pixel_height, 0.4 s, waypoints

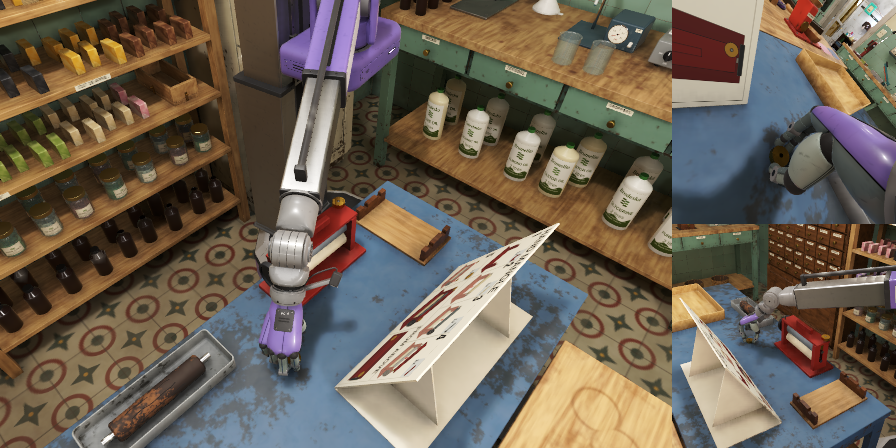R -70 835 435, 1 100 3, -13 3 -99, 24, tips 15 27 122, 24 65 123, 6 66 122, -8 31 78, -18 32 69. Base. Camera 852, 1 72 69, 100 -2 0

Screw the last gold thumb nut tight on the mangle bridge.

R292348044500488500484t501510498i499495499m500496499r500498494l503499493 B500500500
